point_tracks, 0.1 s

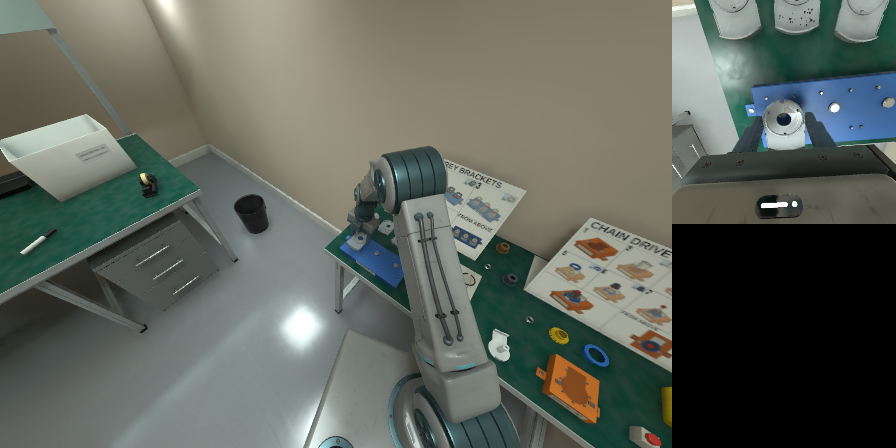R 97 51 885, -1 65 76, 75 50 -43, 60. Base. Camera 769, 0 -65 -76
0: (362.7, 215.2, 0.795)
1: (351.7, 230.6, 0.903)
2: (367.9, 241.3, 0.868)
base: (0.000, 0.000, 0.000)

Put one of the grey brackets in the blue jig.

0: (362.2, 216.4, 0.799)
1: (351.9, 232.0, 0.906)
2: (366.8, 241.8, 0.875)
